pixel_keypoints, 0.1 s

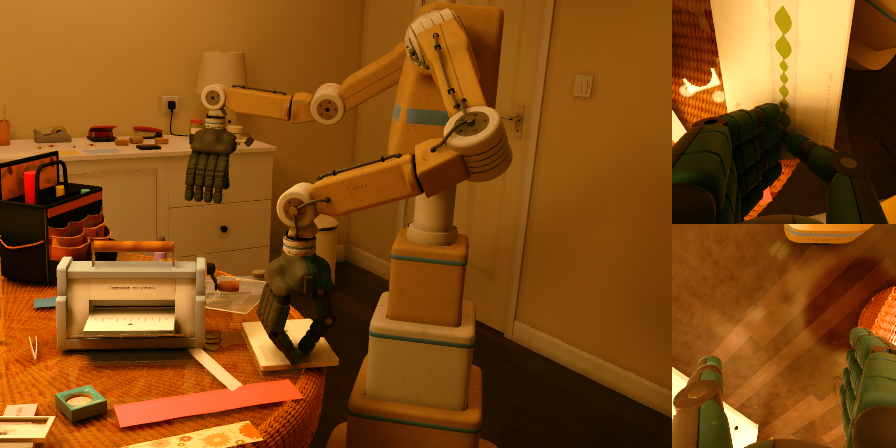R -359 -108 2218, -6 97 25, -19 24 -95, 156, tips 0 -96 181, 43 93 184, 14 93 184, -14 93 184, -43 93 184. L -73 222 1412, -4 96 26, 96 -4 29, 5, tips 0 16 179, 43 -15 183, 14 -15 183, -14 -15 183, -43 -15 183. Camera 1362, 6 -97 -25

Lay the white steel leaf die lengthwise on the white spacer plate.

R379384500 L462585500470673501451676499t500507502i500495501m500495501r500495501l500495501
